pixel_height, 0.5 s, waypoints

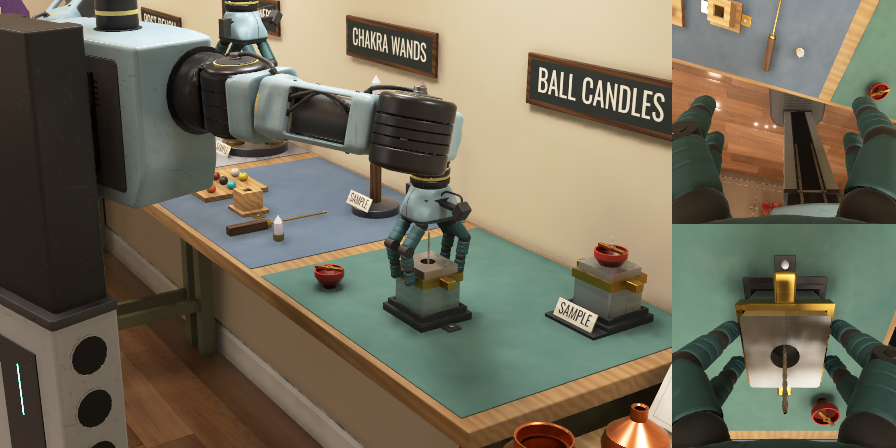R 136 564 1419, 0 100 0, -85 0 -52, 75, tips 18 -44 131, 19 46 131, -19 46 131, -19 -45 131. L -166 347 1758, 0 100 0, 73 0 -69, 112, tips 19 66 131, 19 -66 131, -19 -66 131, -19 66 131. Camera 643, 0 33 94, 100 1 0

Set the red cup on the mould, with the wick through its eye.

R427265080500500500514t500492500i500506500m500506500r500493500 L244085295500500500500
